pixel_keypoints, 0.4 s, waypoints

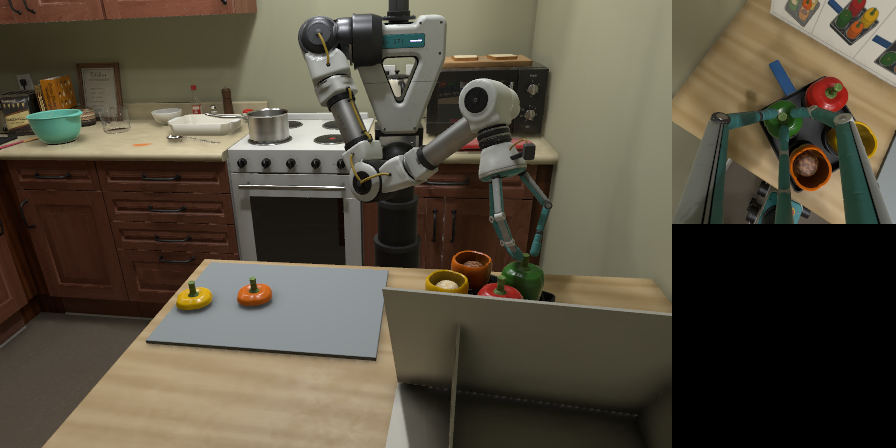R 343 53 896, 22 97 -7, -95 23 21, 23, tips 0 -18 200, 15 9 199, -15 9 199. Base. Camera 544, -4 -91 -40

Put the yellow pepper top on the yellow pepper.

R590433510613524502587530510t500498499i502501500m498502500 B500500500
